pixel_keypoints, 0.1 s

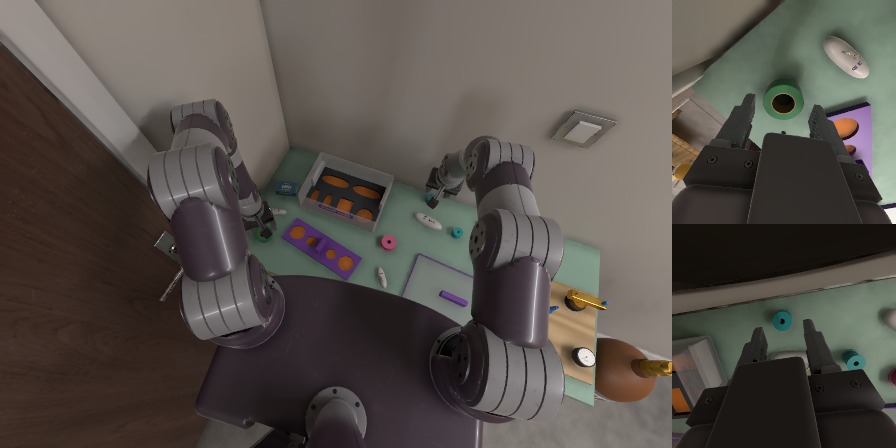R 332 -109 1005, 10 18 98, 93 34 -16, 48. L -238 19 988, 0 44 90, 92 -35 18, 69. Base. Camera 1722, 0 -44 -90

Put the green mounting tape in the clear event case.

R609431500590444500610454500 L418486518440504516413518516
